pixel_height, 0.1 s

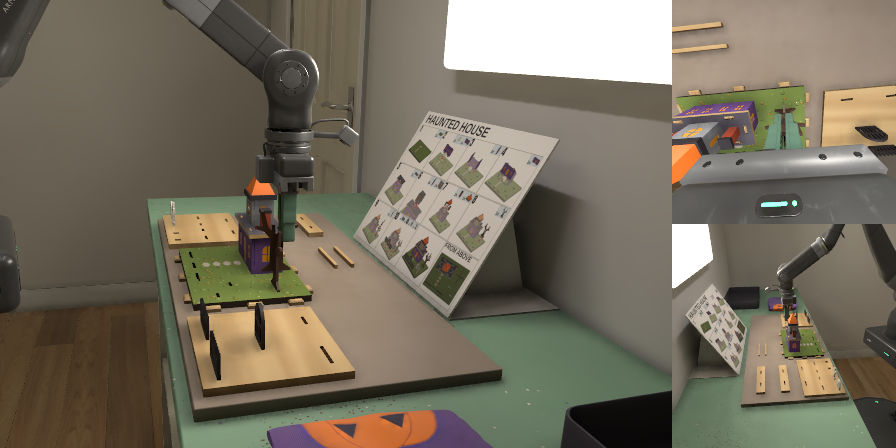R -62 255 888, 0 100 0, 31 0 -95, 4. Base. Camera 366, 1 26 97, 100 -4 0

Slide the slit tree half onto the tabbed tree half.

R286235105500500500496
